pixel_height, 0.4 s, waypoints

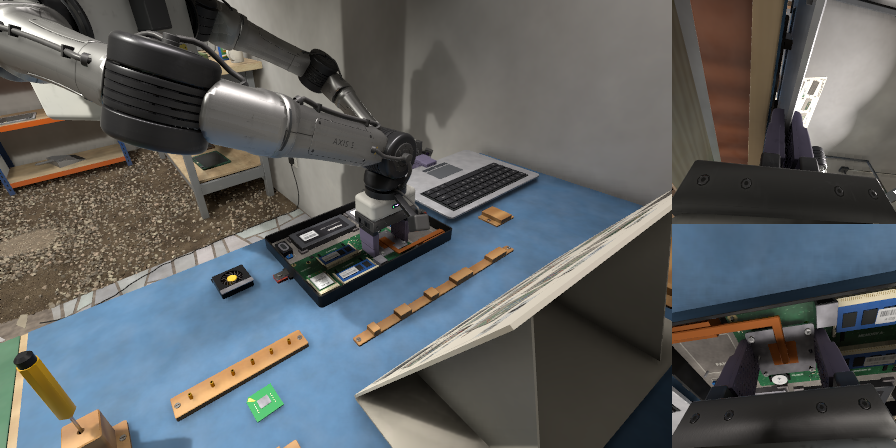R 66 386 537, 0 100 0, -83 0 -56, 59. L 219 394 877, 55 0 -83, 0 -100 0, 5. Base. Camera 406, -4 54 84, 100 7 0

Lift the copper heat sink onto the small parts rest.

R385238024500500500490 L427165012500500500495 B500500500
